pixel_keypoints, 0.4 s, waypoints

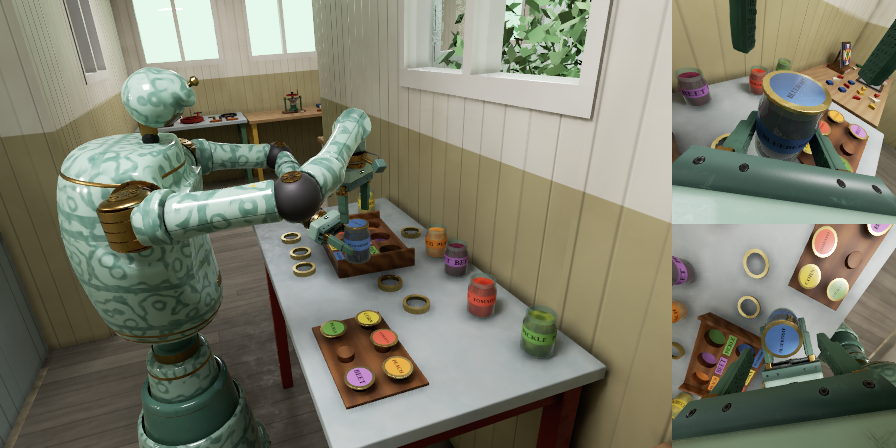R 48 -31 1072, 6 92 40, -55 36 -75, 88. L 55 53 1111, 80 48 -36, -55 36 -75, 67. Base. Camera 662, -6 -92 -40

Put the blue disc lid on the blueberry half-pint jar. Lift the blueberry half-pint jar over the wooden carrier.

R516411501529470501507492501 L484495501512537505527520497 B519565536
